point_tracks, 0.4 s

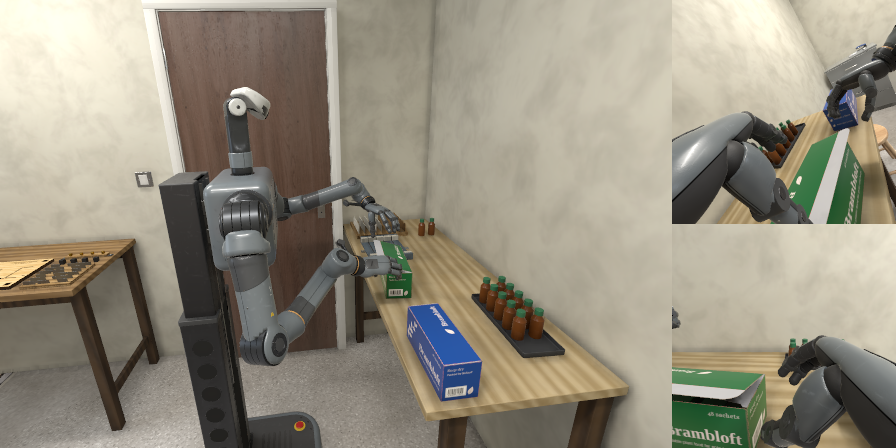R 171 165 1195, 38 46 80, 92 -27 -28, 58, tips 17 10 124, 27 84 125, 6 84 125, -16 85 121. L 187 33 1396, 20 97 -11, -57 21 79, 95, tips 17 10 123, 29 -101 125, 6 -103 125, -18 -103 121. Base. Camera 1535, -3 -95 -32
0: (374.5, 257.3, 1.098)
1: (373.6, 273.1, 1.205)
2: (395.2, 267.9, 1.184)
3: (0.017, 0.010, 0.124)
4: (0.027, 0.084, 0.125)
5: (0.006, 0.084, 0.125)
6: (-0.016, 0.085, 0.121)
10: (374.8, 202.6, 1.409)
11: (371.8, 233.7, 1.442)
12: (391.1, 228.4, 1.351)
13: (0.017, 0.010, 0.123)
14: (0.029, -0.101, 0.125)
15: (0.006, -0.103, 0.125)
16: (-0.018, -0.103, 0.121)
base: (0.000, 0.000, 0.000)

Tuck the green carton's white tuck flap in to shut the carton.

0: (374.5, 257.3, 1.098)
1: (373.7, 273.1, 1.205)
2: (395.1, 267.9, 1.184)
3: (0.017, 0.010, 0.123)
10: (377.0, 203.6, 1.373)
11: (375.4, 234.1, 1.422)
12: (392.0, 231.7, 1.320)
14: (0.028, -0.103, 0.125)
